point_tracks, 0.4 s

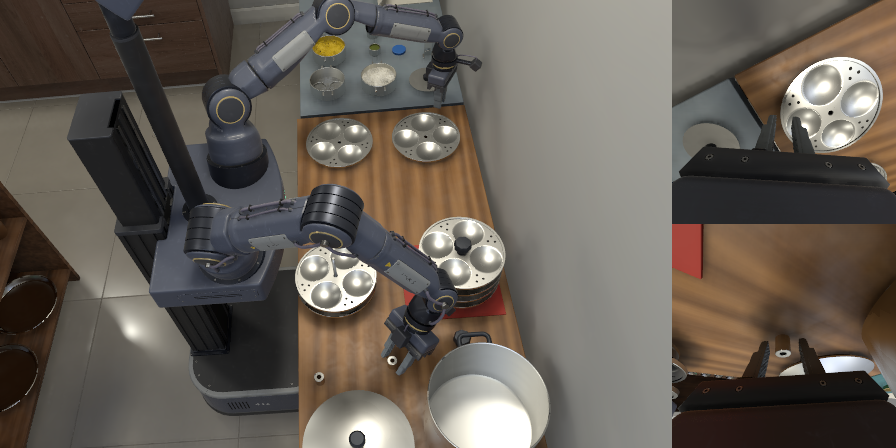R 129 303 1317, -33 76 55, 60 62 -50, 42. L 299 -356 1712, 4 63 78, -46 70 -54, 22. Base. Camera 1276, -7 -58 -81
0: (415.2, 323.3, 1.251)
1: (384.2, 349.5, 1.333)
2: (402.4, 370.0, 1.302)
10: (442.7, 64.7, 1.619)
11: (436.0, 103.8, 1.700)
12: (441.3, 95.3, 1.723)
base: (0.000, 0.000, 0.000)

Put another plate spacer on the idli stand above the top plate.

0: (415.1, 323.4, 1.251)
1: (389.9, 356.1, 1.323)
2: (396.3, 363.3, 1.312)
10: (442.7, 64.7, 1.619)
11: (436.0, 103.8, 1.701)
12: (441.3, 95.3, 1.723)
